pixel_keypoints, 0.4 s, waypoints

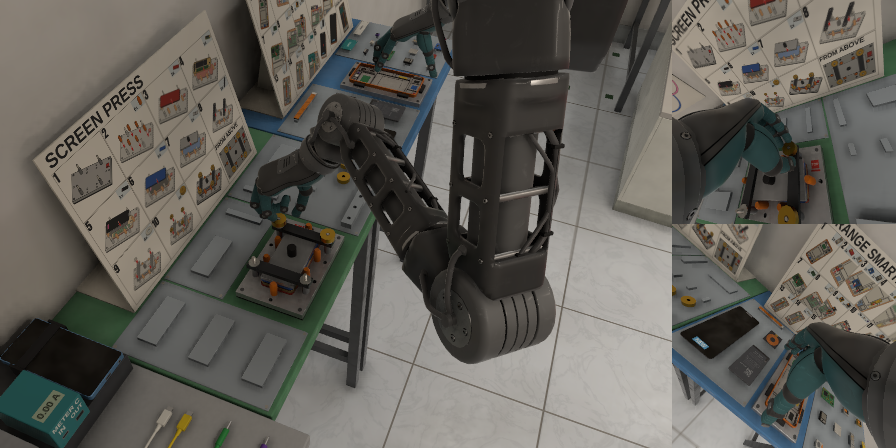R 147 -328 1279, -2 68 73, -98 -16 13, 96, tips 15 -12 123, 21 106 124, 4 106 125, -13 107 122. L -86 -22 1009, -1 68 74, 100 0 2, 22, tips 15 -28 124, 24 -65 125, 6 -65 125, -10 -41 66. Base. Camera 801, 2 -68 -73

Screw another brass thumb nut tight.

R574188499595273500541262499t500500500i500500500r500500500 L449397500462477501442480498t500499501i500500501m500500500r500500500 B500500500
